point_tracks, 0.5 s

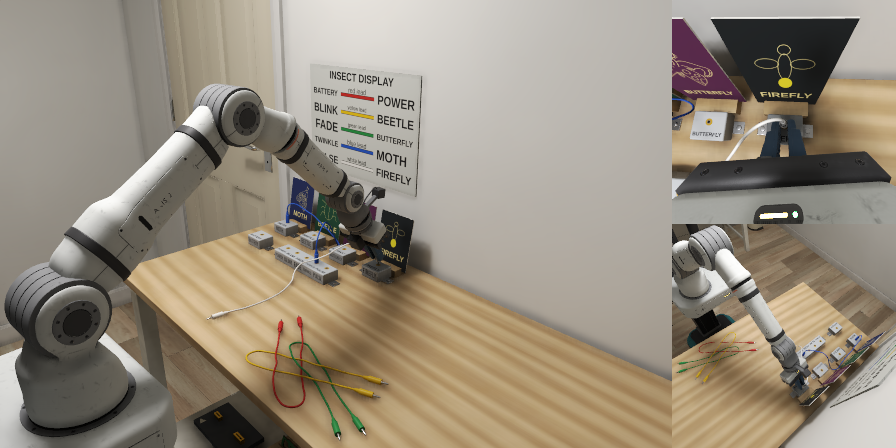R 102 77 1362, 37 63 69, 75 24 -62, 10. Base. Camera 1465, -1 -93 -37
0: (359.3, 223.6, 1.280)
1: (370.7, 251.9, 1.371)
2: (380.0, 255.1, 1.353)
base: (0.000, 0.000, 0.000)

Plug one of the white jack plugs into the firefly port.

0: (359.2, 233.3, 1.290)
1: (371.8, 261.3, 1.378)
2: (378.1, 263.6, 1.366)
